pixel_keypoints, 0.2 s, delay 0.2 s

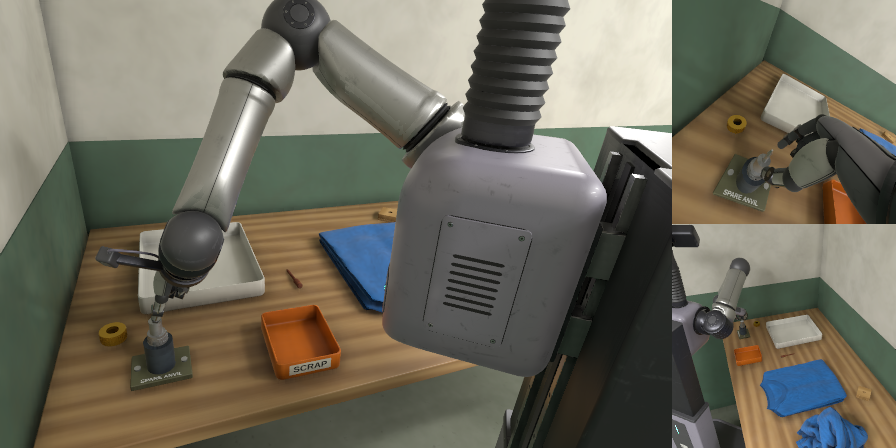R -264 124 644, -40 85 34, -15 -43 89, 19, tips 13 18 105, 13 61 106, 6 36 62, -8 34 55. Base. Camera 526, 7 -90 -43

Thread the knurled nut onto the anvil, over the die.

R308447506304574490295547506t500485500i500514500m500500500r500500500 B500500500
